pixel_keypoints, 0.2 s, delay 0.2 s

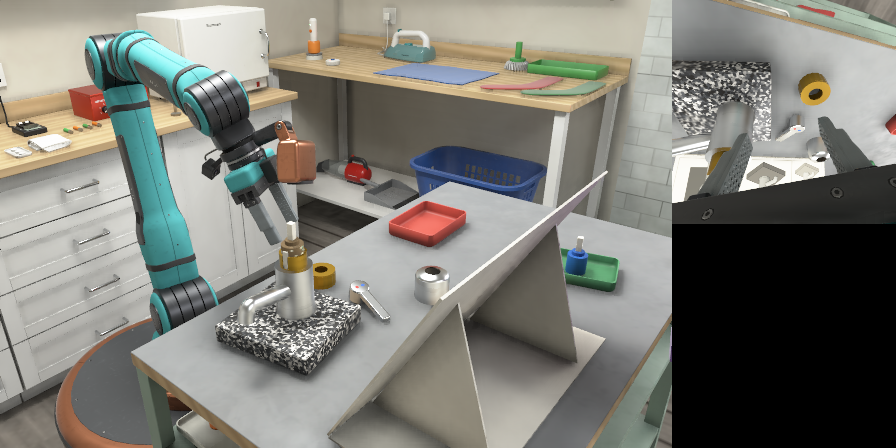R -90 3 976, 43 86 28, 27 -42 87, 72. Camera 551, -3 -90 -43

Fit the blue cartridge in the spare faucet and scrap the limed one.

R385381448416489411451456410
